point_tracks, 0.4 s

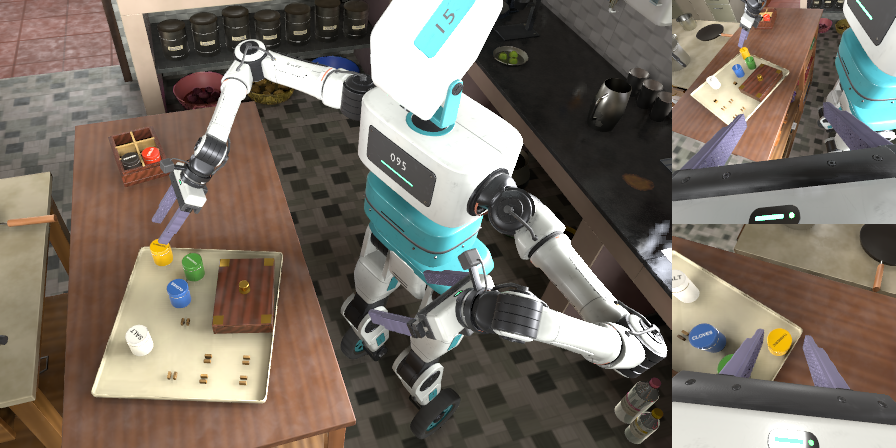R -439 12 1398, -58 70 41, -40 -69 61, 66. L 124 131 1008, -51 0 86, 76 -46 45, 128. Base. Camera 1164, 3 -68 -74
0: (182.4, 192.9, 1.349)
1: (163.9, 239.7, 1.372)
2: (156.8, 216.1, 1.424)
10: (448.8, 303.4, 0.904)
11: (431.5, 274.8, 1.041)
12: (373.4, 317.2, 0.974)
base: (0.000, 0.000, 0.000)

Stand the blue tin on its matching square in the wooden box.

0: (194.4, 218.2, 1.297)
1: (179.6, 268.8, 1.316)
2: (165.9, 245.1, 1.364)
10: (448.8, 303.5, 0.905)
11: (431.4, 274.8, 1.041)
12: (373.4, 317.2, 0.974)
